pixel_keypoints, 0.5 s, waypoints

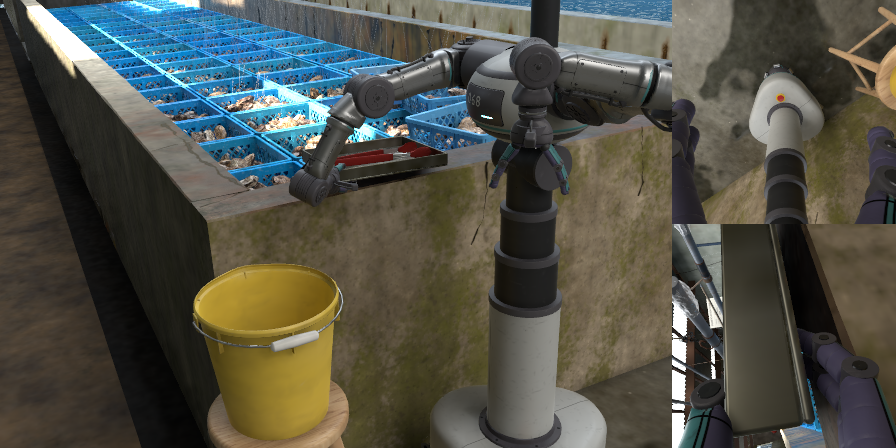R 24 -106 1631, 46 -19 87, -2 97 23, 0, tips 0 -1 93, 8 8 98, -8 8 98. L 276 -57 1043, 6 92 38, -94 -8 34, 83, tips 0 50 96, 8 -49 97, -8 -49 97. Camera 1363, -6 -92 -38

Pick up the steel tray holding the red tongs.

R484434497510413497509426497t500520485i500470479m500471480 L694316500
